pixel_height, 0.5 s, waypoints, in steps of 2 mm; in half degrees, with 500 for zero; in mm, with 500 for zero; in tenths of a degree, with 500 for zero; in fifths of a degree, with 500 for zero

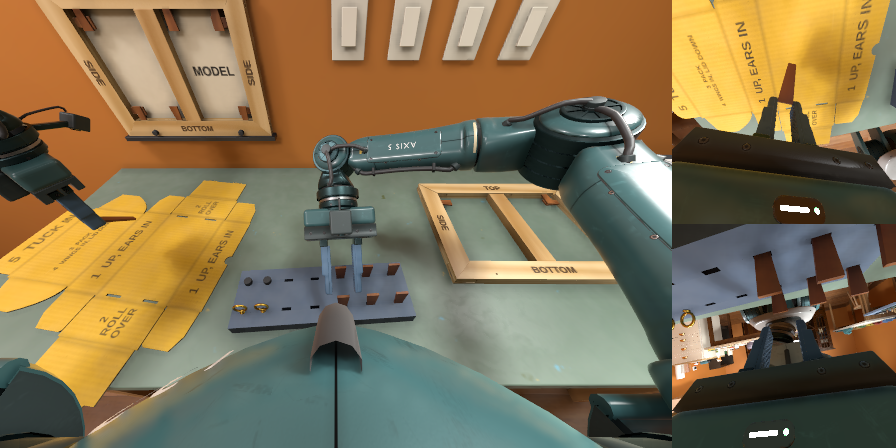R 11 326 171, 6 59 -80, 100 -1 7, 34. L -428 279 272, 0 100 0, 87 0 -50, 19. Base. Head 0 47. Camera 1215, 0 73 68, 100 0 0

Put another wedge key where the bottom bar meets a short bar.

R342285442500500500500 L089217468500500500481 B500500500
